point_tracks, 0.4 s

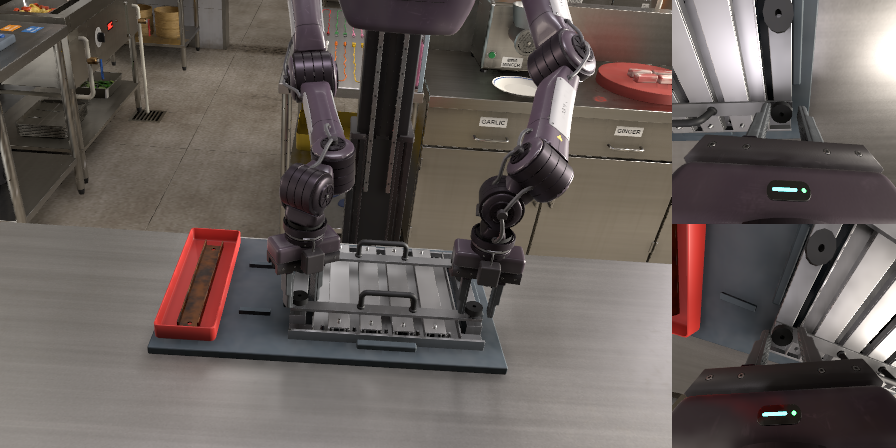R -59 122 1078, -7 85 52, 89 -19 42, 39. L 241 143 1085, -7 85 52, 99 13 -8, 39. Base. Camera 739, 7 -85 -52
0: (303.4, 235.7, 1.015)
1: (284.5, 298.7, 1.066)
2: (315.9, 290.7, 1.090)
10: (489.0, 248.2, 1.022)
11: (492.6, 308.4, 1.083)
12: (458.1, 303.8, 1.088)
base: (0.000, 0.000, 0.000)

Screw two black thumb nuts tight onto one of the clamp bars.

0: (302.8, 235.4, 1.016)
1: (296.5, 305.1, 1.054)
2: (303.1, 284.4, 1.103)
10: (488.1, 247.7, 1.023)
11: (483.7, 298.5, 1.104)
12: (465.5, 313.3, 1.066)
